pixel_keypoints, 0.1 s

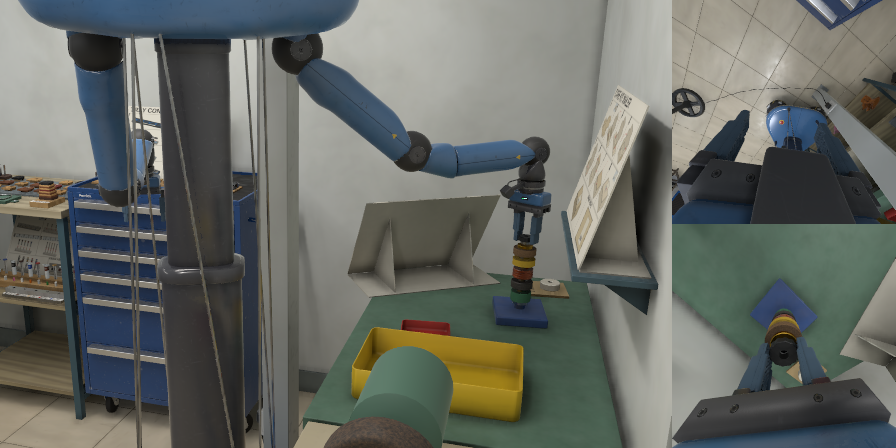R 491 34 1814, -2 96 28, -70 -21 68, 36. L -563 -21 2073, -2 96 28, 99 -2 13, 94. Base. Camera 1568, 2 -96 -28

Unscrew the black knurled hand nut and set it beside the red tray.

R692451500698519508678517493 L307429500 B500500500
